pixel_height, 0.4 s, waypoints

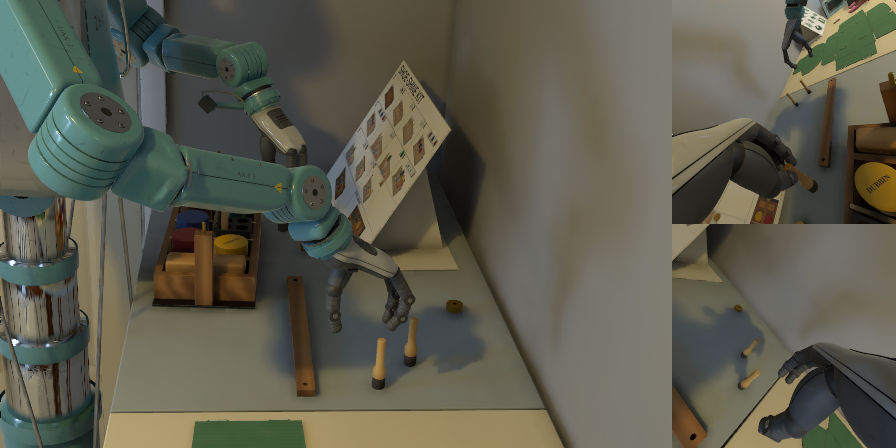R 71 667 1159, 0 100 0, 96 0 27, 59, tips 15 9 124, 24 83 125, 7 84 125. L -55 652 1560, 4 100 -3, -77 5 64, 0, tips 15 -38 123, 24 -57 125, 6 -50 124. Base. Camera 800, 2 41 91, 100 -5 0

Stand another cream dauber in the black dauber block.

R363319133500500500499t500500500i500499500m500500500 L243180149499491500499t501490497i498509497m500501500 B500500500
